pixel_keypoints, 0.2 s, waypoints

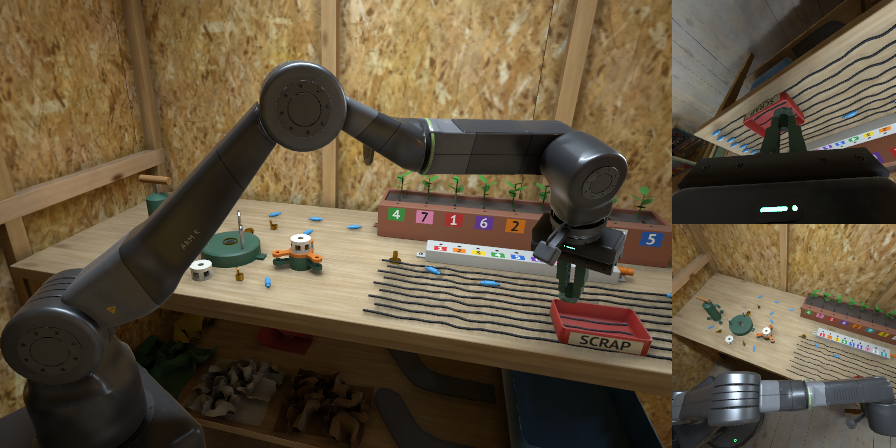R 377 100 683, 26 76 60, -71 -27 65, 10. Base. Camera 1341, 0 -93 -38

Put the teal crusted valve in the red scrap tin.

R737506501738594506725587496 B534471500
